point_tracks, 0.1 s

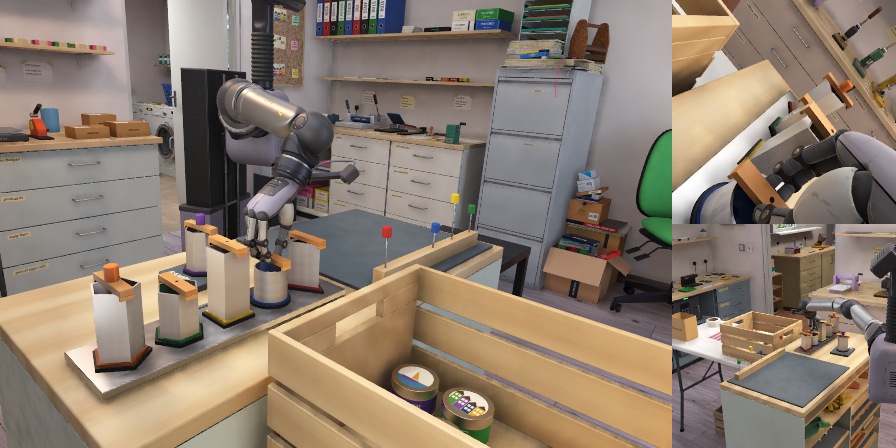R -99 46 708, -4 96 27, -65 18 -74, 11, tips 13 27 104, 19 50 105, 4 50 105, -9 36 47. Base. Camera 340, 5 -96 -28
0: (270.5, 174.8, 0.675)
1: (277.5, 250.7, 0.719)
2: (262.3, 255.3, 0.696)
3: (0.013, 0.027, 0.104)
4: (0.019, 0.050, 0.105)
5: (0.004, 0.050, 0.105)
6: (-0.009, 0.036, 0.047)
base: (0.000, 0.000, 0.000)

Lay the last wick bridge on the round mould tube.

0: (269.5, 176.9, 0.679)
1: (274.4, 253.5, 0.717)
2: (264.9, 256.5, 0.702)
3: (0.013, 0.043, 0.098)
4: (0.018, 0.042, 0.102)
5: (0.004, 0.042, 0.102)
6: (-0.009, 0.035, 0.048)
